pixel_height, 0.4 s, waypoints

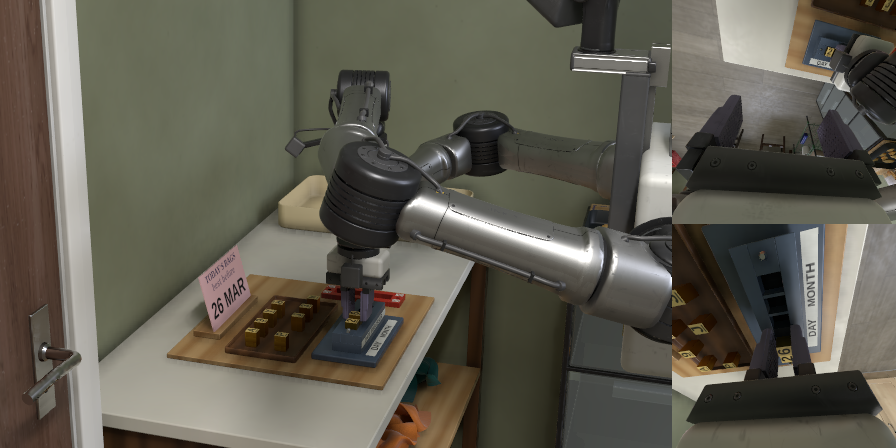R 44 741 1721, 0 100 0, 96 0 -30, 19. L 44 518 1574, 0 100 0, 27 0 96, 94. Camera 815, 0 32 95, 100 -1 0

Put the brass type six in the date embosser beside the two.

R356311069500500500515 L361209297
